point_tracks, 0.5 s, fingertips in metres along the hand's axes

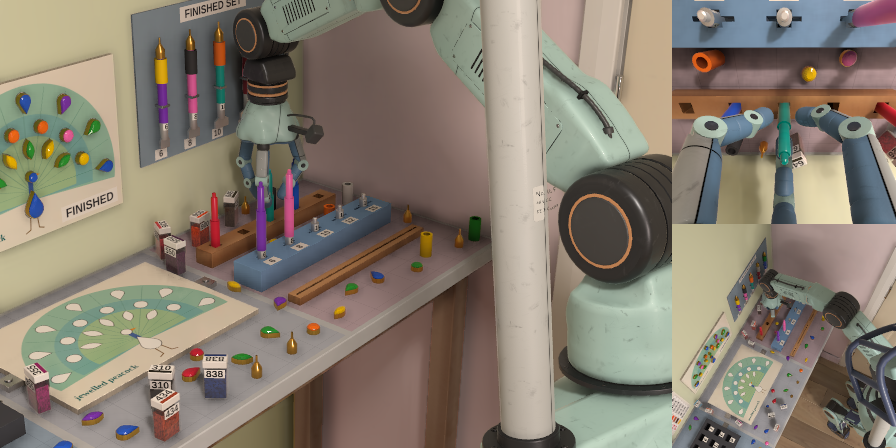R -102 -47 1706, -1 91 41, -93 14 -34, 26, tips 0 -20 146, 18 11 146, -18 11 146. Camera 733, 2 -91 -41
0: (267.1, 117.2, 1.657)
1: (282.5, 190.0, 1.714)
2: (254.1, 194.1, 1.698)
3 thumb: (0.000, -0.020, 0.146)
4 index: (0.018, 0.011, 0.146)
5 middle: (-0.018, 0.011, 0.146)

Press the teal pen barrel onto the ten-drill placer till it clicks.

0: (267.4, 119.1, 1.658)
1: (280.2, 192.2, 1.713)
2: (256.7, 195.5, 1.700)
3 thumb: (0.000, -0.016, 0.146)
4 index: (0.015, 0.009, 0.146)
5 middle: (-0.014, 0.009, 0.146)
